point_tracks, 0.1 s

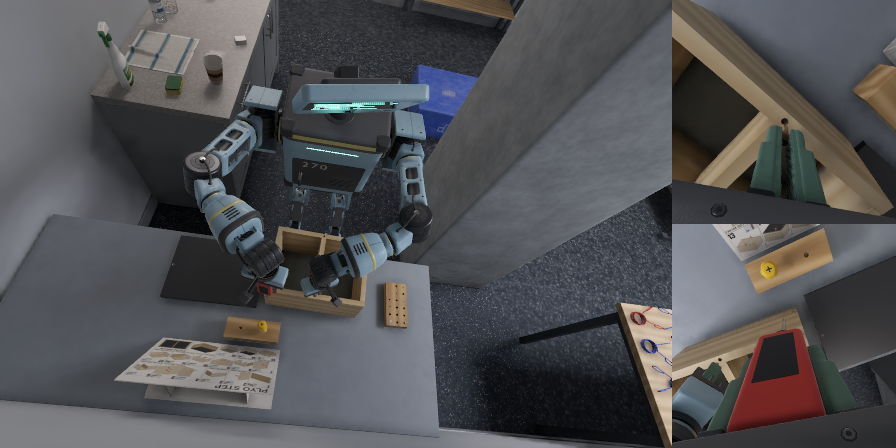R -201 175 925, -17 47 87, -96 -29 -2, 42. L -67 233 1095, -14 49 86, -91 28 -31, 6. Base. Camera 2058, 15 -47 -87
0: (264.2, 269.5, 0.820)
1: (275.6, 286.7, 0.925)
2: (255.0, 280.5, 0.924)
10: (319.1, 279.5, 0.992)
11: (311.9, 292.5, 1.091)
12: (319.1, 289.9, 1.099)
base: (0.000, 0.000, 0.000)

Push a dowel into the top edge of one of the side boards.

0: (264.2, 269.3, 0.820)
1: (274.0, 286.1, 0.924)
2: (256.7, 280.9, 0.923)
10: (318.5, 279.8, 0.997)
11: (312.3, 292.5, 1.097)
12: (317.7, 290.5, 1.104)
